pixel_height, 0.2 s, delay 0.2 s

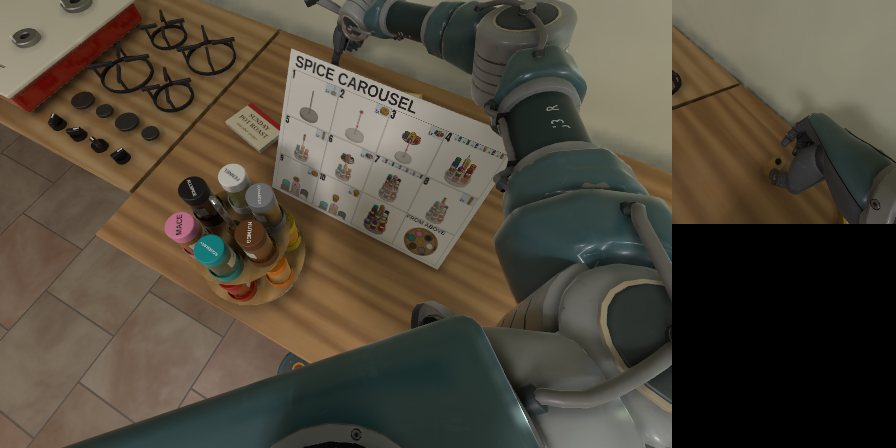R -1 540 700, -28 96 5, 15 -1 99, 24, tips 15 20 124, 15 74 125, 6 44 74, -10 40 66, -21 39 60. Base. Head -17 66. Camera 645, 0 91 41, 100 0 0

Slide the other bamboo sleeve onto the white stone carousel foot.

R337062084500500500493t500505500i500496500m500500500r500500500l500500500 B500500500 E501500
